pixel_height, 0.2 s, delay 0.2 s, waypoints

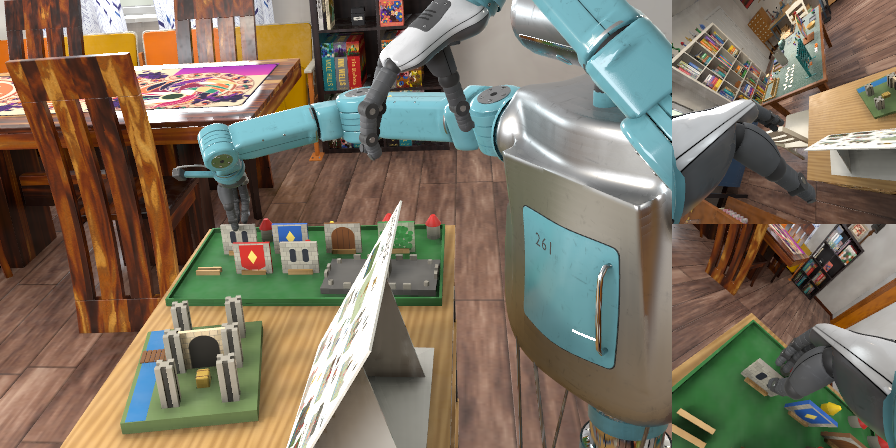R -259 653 1565, 0 100 0, 13 0 99, 21, tips 15 29 125, 21 66 125, 5 65 125. L 67 260 828, 0 100 0, 90 0 44, 96, tips 15 12 123, 21 -106 124, 4 -106 125. Base. Camera 734, -3 40 92, 100 8 0

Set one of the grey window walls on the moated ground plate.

R237228063500499500492t500504500i500495500m500495500 L418130475500500500500 B500500500
